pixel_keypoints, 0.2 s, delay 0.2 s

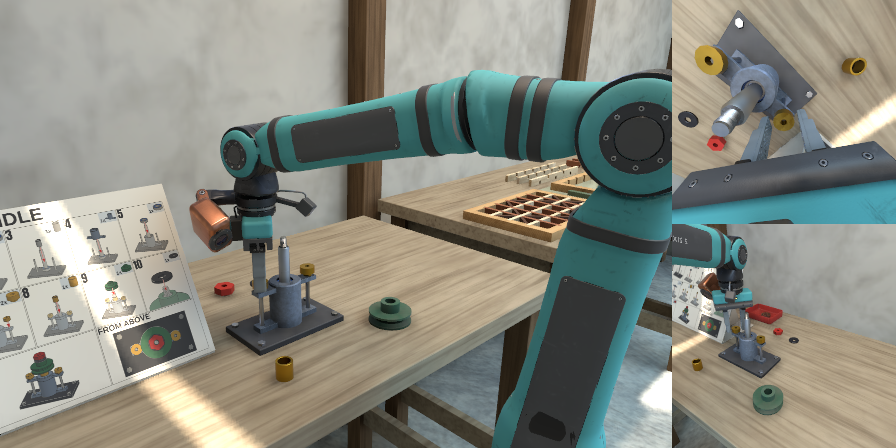R -132 96 945, 0 95 30, 15 30 -94, 37. Base. Camera 489, 0 -95 -31

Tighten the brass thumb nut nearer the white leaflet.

R420483500424578483423585519 B500500500
